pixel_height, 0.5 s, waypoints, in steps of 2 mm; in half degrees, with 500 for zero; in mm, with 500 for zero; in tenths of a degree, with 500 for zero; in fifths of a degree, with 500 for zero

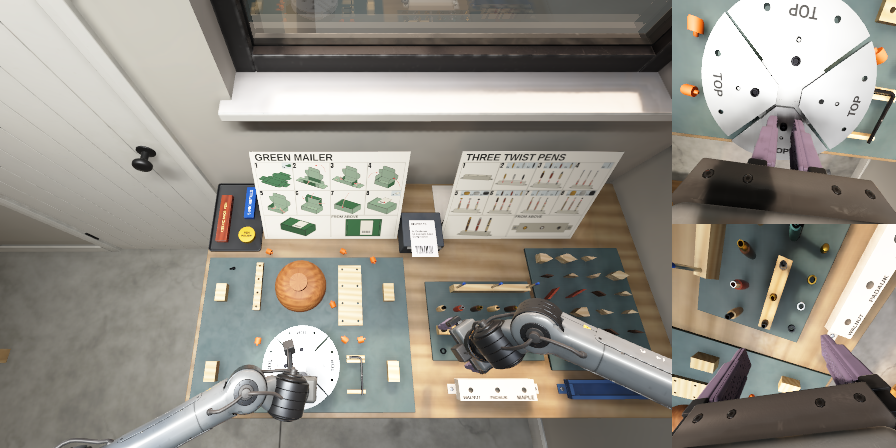R 299 823 3, 0 100 0, 51 0 -86, 94. L -90 876 -89, 0 100 0, 100 0 -3, 20. Base. Head 0 69. Camera 1812, 0 93 36, 100 0 0

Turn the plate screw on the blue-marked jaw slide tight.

R457343495 L299382468499373500501 B500500500
